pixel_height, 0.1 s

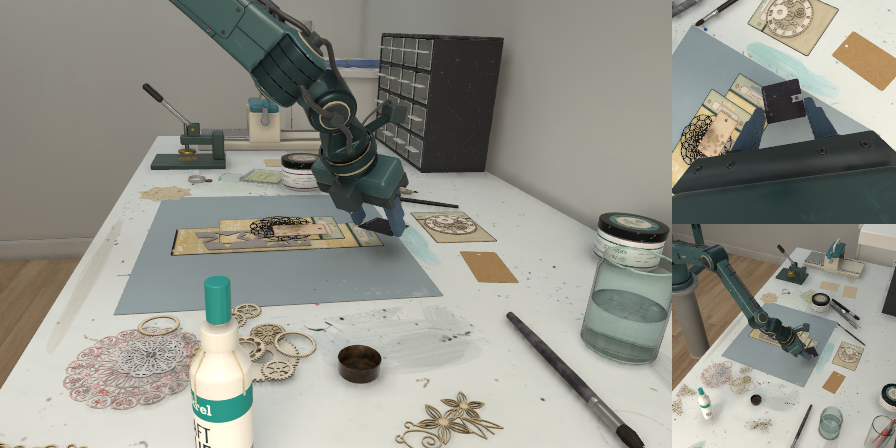R 69 246 670, 34 80 49, 81 1 -58, 55. Camera 296, 1 35 94, 100 -4 0

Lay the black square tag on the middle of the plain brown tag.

R393222050498520501498
